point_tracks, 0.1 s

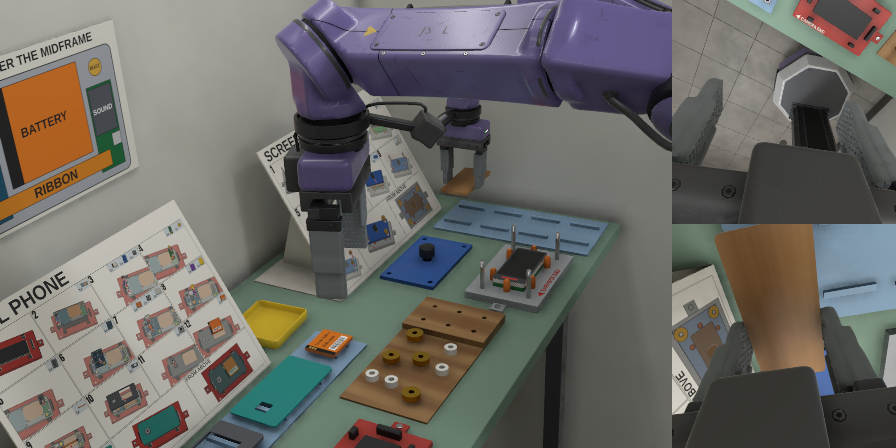R 256 -91 1789, 6 90 43, 86 17 -48, 57. L 7 35 878, 7 90 43, 21 -43 88, 94. Base. Camera 803, -7 -90 -43
0: (462.3, 120.9, 1.737)
1: (444.9, 174.8, 1.808)
2: (480.5, 180.4, 1.770)
10: (332.8, 144.4, 0.827)
11: (353.1, 233.0, 0.928)
12: (329.3, 287.3, 0.828)
base: (0.000, 0.000, 0.000)

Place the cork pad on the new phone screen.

0: (475.2, 122.6, 1.673)
1: (458.3, 178.8, 1.742)
2: (492.8, 184.1, 1.707)
10: (332.8, 144.7, 0.826)
11: (353.0, 233.3, 0.928)
12: (329.1, 287.7, 0.828)
